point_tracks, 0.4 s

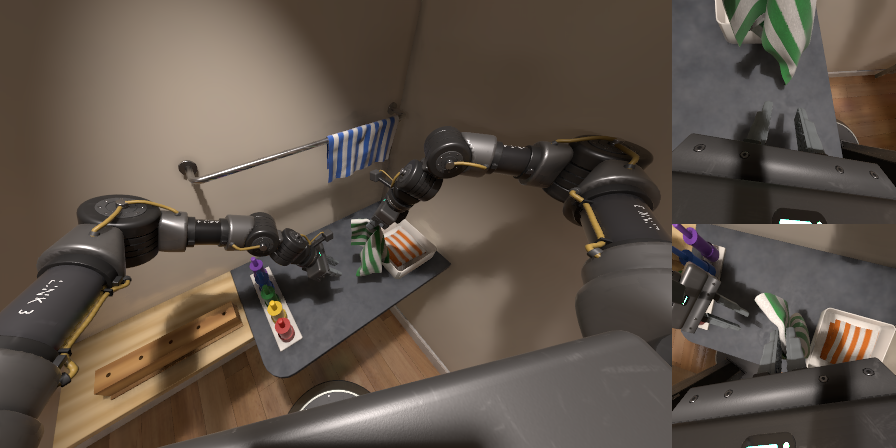R 106 -1 663, -37 45 81, 49 -64 59, 8. L -1 141 714, 60 40 70, 25 73 -64, 31. Base. Head -11 49. Camera 772, 0 -66 -75
0: (394.7, 201.2, 0.566)
1: (369.0, 225.9, 0.655)
2: (372.8, 219.8, 0.671)
10: (309.3, 256.2, 0.630)
11: (336.9, 274.3, 0.698)
12: (332.8, 260.6, 0.730)
base: (0.000, 0.000, 0.000)
head: (-0.199, 0.851)

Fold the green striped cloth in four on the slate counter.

0: (396.1, 191.3, 0.567)
1: (369.3, 219.3, 0.648)
2: (370.9, 213.7, 0.664)
10: (302.8, 250.9, 0.625)
11: (334.2, 266.8, 0.689)
12: (329.8, 253.4, 0.721)
